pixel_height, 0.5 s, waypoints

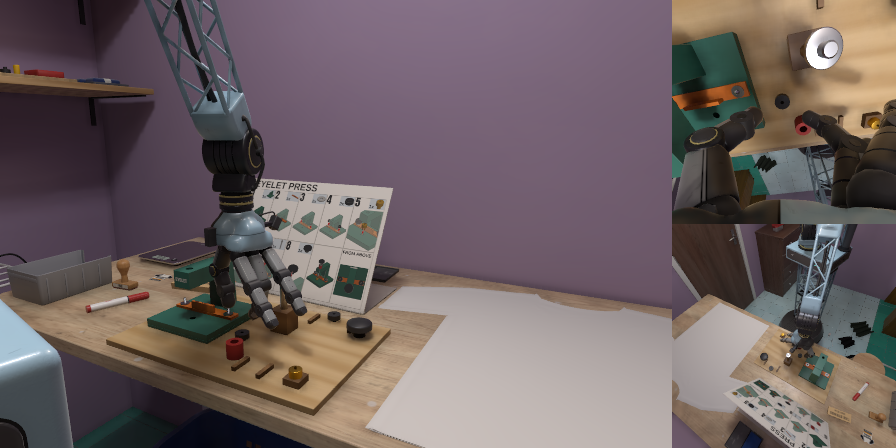R -174 318 788, 1 100 0, 74 0 -67, 53, tips 0 -41 176, 30 125 156, 0 35 178, -30 121 161. Base. Camera 405, 0 21 98, 100 0 0

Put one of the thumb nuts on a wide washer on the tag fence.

R241313064501509500499t500502500i500500501m500502500r500505496
